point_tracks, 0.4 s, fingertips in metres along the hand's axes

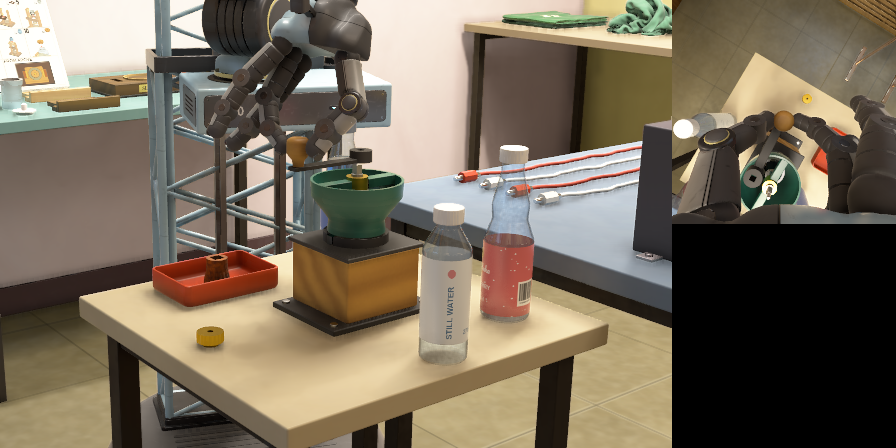R -43 -100 1282, -22 96 -16, -91 -14 40, 20, tips 0 -23 175, 30 95 176, 0 20 177, -30 102 174. Camera 1318, 1 -96 -27
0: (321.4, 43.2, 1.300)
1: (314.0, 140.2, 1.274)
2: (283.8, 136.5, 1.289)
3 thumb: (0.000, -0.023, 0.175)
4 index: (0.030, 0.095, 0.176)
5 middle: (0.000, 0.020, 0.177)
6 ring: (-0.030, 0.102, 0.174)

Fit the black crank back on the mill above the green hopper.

0: (318.4, 31.4, 1.343)
1: (304.3, 124.7, 1.322)
2: (286.5, 122.3, 1.332)
3 thumb: (0.000, 0.006, 0.162)
4 index: (0.030, 0.094, 0.176)
5 middle: (0.000, -0.022, 0.153)
6 ring: (-0.030, 0.108, 0.170)
